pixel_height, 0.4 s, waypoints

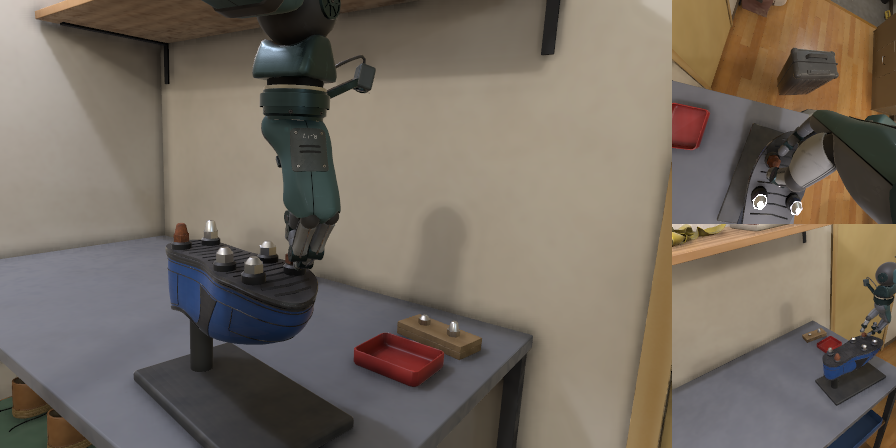R -37 113 495, -21 80 57, 29 60 -74, 12, tips 15 28 124, 15 66 125, 6 44 74. Base. Camera 328, 1 17 98, 100 -4 0

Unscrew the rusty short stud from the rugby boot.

R295245215499531500501t500500500i501500500m500500500
